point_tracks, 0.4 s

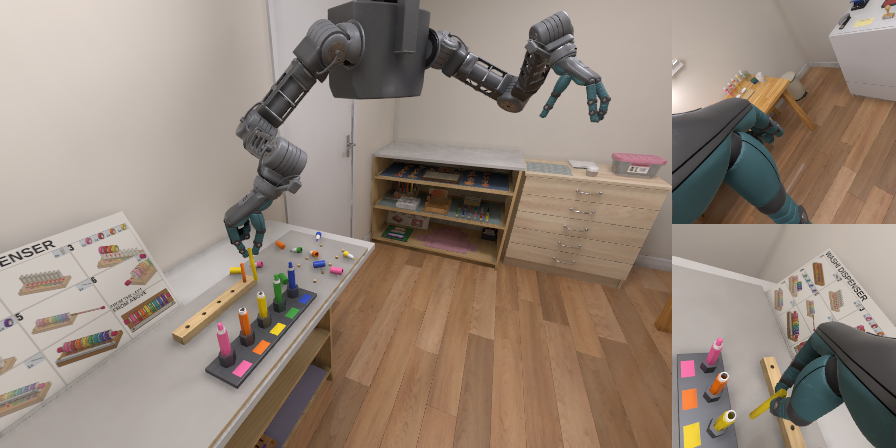R -197 60 682, 2 90 43, -93 17 -32, 0, tips 15 35 124, 17 55 126, 6 44 67, -10 41 59. L 605 -283 786, 1 90 43, -56 -35 75, 96, tips 15 12 123, 21 -106 124, 4 -106 125, -13 -107 122. Base. Camera 570, -1 -90 -43
0: (239.6, 200.0, 0.631)
1: (252.4, 248.9, 0.686)
2: (243.3, 250.7, 0.679)
3: (0.015, 0.035, 0.124)
4: (0.017, 0.055, 0.126)
5: (0.006, 0.044, 0.067)
6: (-0.010, 0.041, 0.059)
10: (583.4, 61.8, 0.734)
11: (543.6, 112.4, 0.830)
12: (594.5, 116.0, 0.743)
13: (0.015, 0.012, 0.123)
14: (0.021, -0.106, 0.124)
15: (0.004, -0.106, 0.125)
16: (-0.013, -0.107, 0.122)
base: (0.000, 0.000, 0.000)

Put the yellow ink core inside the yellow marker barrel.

0: (246.0, 207.2, 0.622)
1: (258.7, 256.2, 0.676)
2: (249.6, 258.2, 0.669)
3: (0.015, 0.041, 0.122)
4: (0.018, 0.048, 0.124)
10: (583.4, 61.8, 0.734)
11: (543.5, 112.4, 0.830)
12: (594.4, 116.0, 0.743)
